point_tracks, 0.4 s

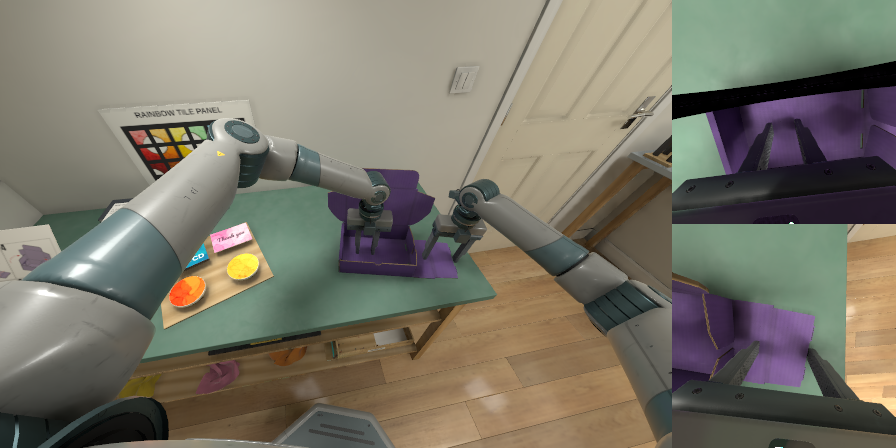R 345 107 789, -6 69 72, 100 10 -1, 90. L 99 87 809, 0 70 72, 100 5 -5, 40. Base. Head 9 46. Camera 657, 0 -70 -72
0: (454.7, 231.1, 0.702)
1: (422.8, 253.7, 0.790)
2: (456.2, 257.1, 0.788)
10: (367.6, 224.0, 0.723)
11: (373.0, 249.1, 0.808)
12: (355.4, 248.1, 0.811)
base: (0.000, 0.000, 0.000)
head: (0.150, 0.800)

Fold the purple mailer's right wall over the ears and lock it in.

0: (453.6, 224.7, 0.685)
1: (421.1, 248.5, 0.772)
2: (455.1, 251.9, 0.771)
10: (367.3, 226.0, 0.730)
11: (372.8, 250.7, 0.814)
12: (355.2, 249.7, 0.818)
head: (0.148, 0.800)
